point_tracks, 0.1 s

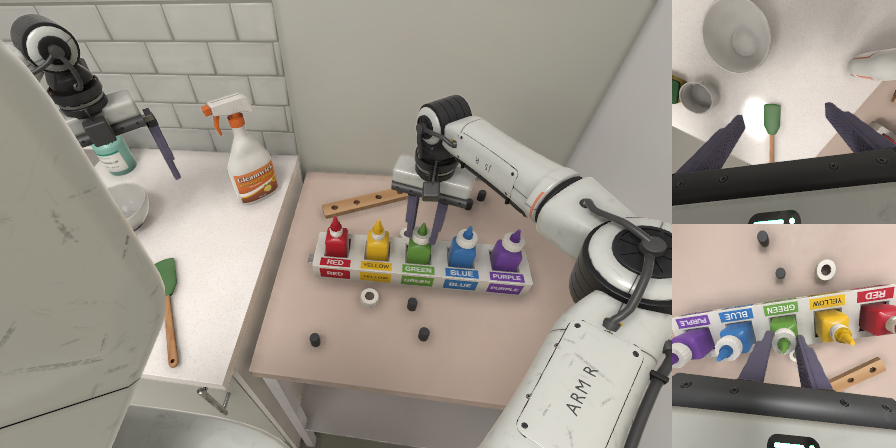R 172 18 713, 6 65 76, -91 -28 32, 36. L -372 -71 670, 5 65 76, 84 -44 32, 128. Base. Camera 1538, -6 -65 -76
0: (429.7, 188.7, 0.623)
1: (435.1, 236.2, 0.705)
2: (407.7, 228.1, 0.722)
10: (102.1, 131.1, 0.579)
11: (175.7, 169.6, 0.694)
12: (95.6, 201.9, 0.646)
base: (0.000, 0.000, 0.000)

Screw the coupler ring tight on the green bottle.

0: (429.4, 188.1, 0.622)
1: (438.5, 237.1, 0.701)
2: (403.9, 226.4, 0.724)
10: (101.8, 131.2, 0.579)
11: (175.5, 169.7, 0.694)
12: (95.4, 202.0, 0.646)
